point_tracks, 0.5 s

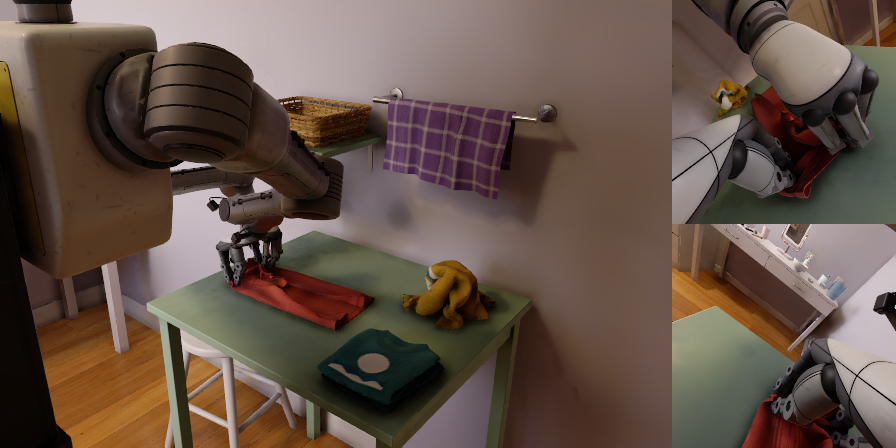R -255 137 1415, 0 93 36, -77 -23 59, 0, tips 16 38 135, 24 54 136, 8 55 136, -11 52 132. L -191 107 1493, 0 93 37, -77 -23 59, 0, tips 17 -43 135, 23 -57 136, 7 -56 135, -11 -51 131. Base. Camera 662, 0 -93 -36
0: (229.6, 233.5, 1.371)
1: (235.4, 279.2, 1.409)
2: (230.0, 276.9, 1.421)
3: (0.016, 0.038, 0.135)
4: (0.024, 0.054, 0.136)
5: (0.008, 0.055, 0.136)
6: (-0.011, 0.052, 0.132)
10: (260.2, 221.1, 1.449)
11: (259.8, 262.6, 1.499)
12: (265.1, 264.6, 1.487)
13: (0.017, -0.043, 0.135)
14: (0.023, -0.057, 0.136)
15: (0.007, -0.056, 0.135)
16: (-0.011, -0.051, 0.131)
base: (0.000, 0.000, 0.000)

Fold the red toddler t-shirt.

0: (227.7, 228.4, 1.350)
1: (237.2, 273.0, 1.397)
2: (231.8, 270.7, 1.408)
3: (0.020, 0.071, 0.121)
4: (0.021, 0.036, 0.127)
5: (0.005, 0.043, 0.130)
6: (-0.011, 0.053, 0.132)
10: (258.6, 216.0, 1.428)
11: (261.7, 256.3, 1.487)
12: (267.1, 258.4, 1.475)
13: (0.021, -0.075, 0.120)
14: (0.021, -0.040, 0.128)
15: (0.006, -0.047, 0.131)
